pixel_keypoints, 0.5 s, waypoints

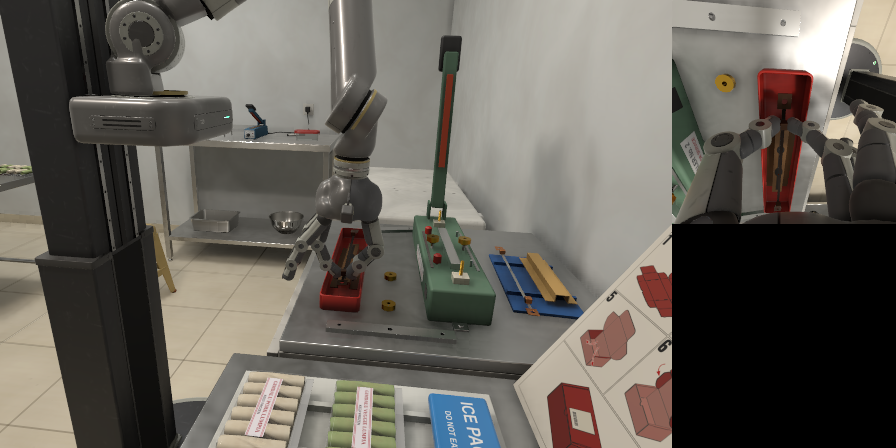R 14 80 756, -6 93 36, -99 -10 9, 4, tips 0 -16 174, 30 95 176, 0 12 177, -30 94 177. Base. Camera 366, 3 -95 -32

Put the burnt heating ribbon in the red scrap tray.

R511474502515568501498566502t500496500i500500500m500503500r500500500 B500500500
